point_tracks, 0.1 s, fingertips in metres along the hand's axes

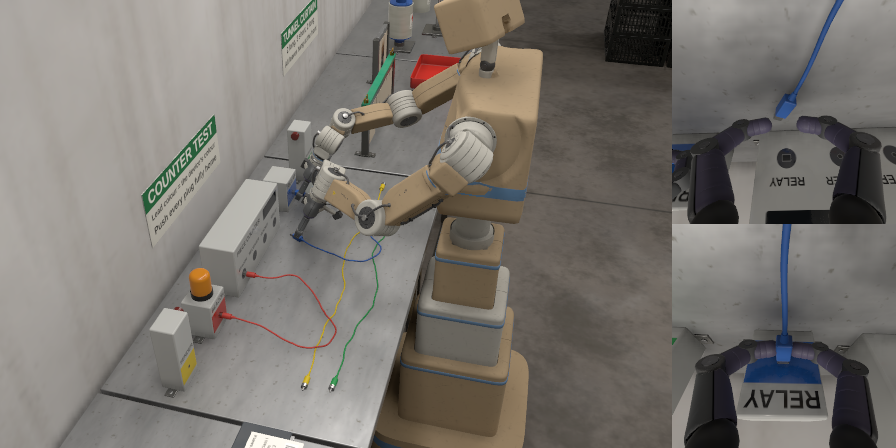R -115 -92 2238, -41 67 62, -27 56 -78, 10, tips 0 -14 130, 0 13 130. L -109 20 2103, -40 67 63, -27 57 -77, 25, tips 0 21 130, 0 -20 130. Base. Camera 1289, -1 -81 -59
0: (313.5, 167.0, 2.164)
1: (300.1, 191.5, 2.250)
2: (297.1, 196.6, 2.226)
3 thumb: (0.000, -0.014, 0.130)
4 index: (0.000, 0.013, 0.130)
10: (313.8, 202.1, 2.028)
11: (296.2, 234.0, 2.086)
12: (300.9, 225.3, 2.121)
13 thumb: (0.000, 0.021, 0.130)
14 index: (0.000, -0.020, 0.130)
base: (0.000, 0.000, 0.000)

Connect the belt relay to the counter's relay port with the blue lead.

0: (312.8, 166.8, 2.164)
1: (298.8, 192.2, 2.246)
2: (296.9, 195.5, 2.230)
3 thumb: (0.000, -0.002, 0.124)
4 index: (0.000, -0.007, 0.116)
10: (313.9, 202.1, 2.028)
11: (296.2, 234.0, 2.086)
12: (300.9, 225.3, 2.121)
